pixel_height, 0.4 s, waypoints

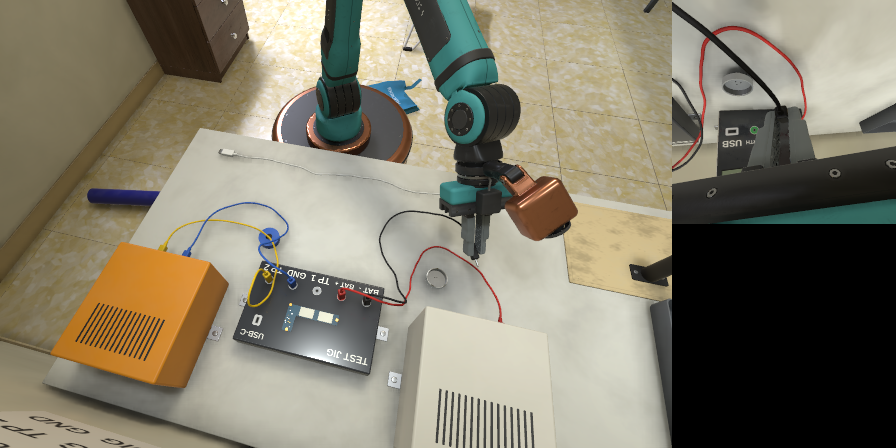R 242 520 248, 11 77 -62, 99 0 17, 11. Camera 607, -1 87 49, 100 1 0

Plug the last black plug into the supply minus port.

R486287092481545501489
